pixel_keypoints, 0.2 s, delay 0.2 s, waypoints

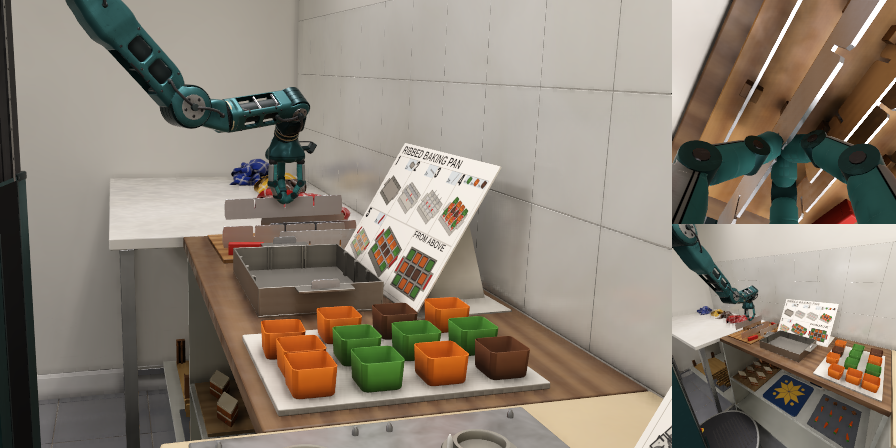R -126 -63 1896, -2 98 20, 29 19 -94, 0, tips 0 -10 151, 5 3 150, -5 3 150. Base. Camera 424, 2 -98 -20

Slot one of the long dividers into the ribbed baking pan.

R449372418449447437447455402t500540463i459476446m542475443
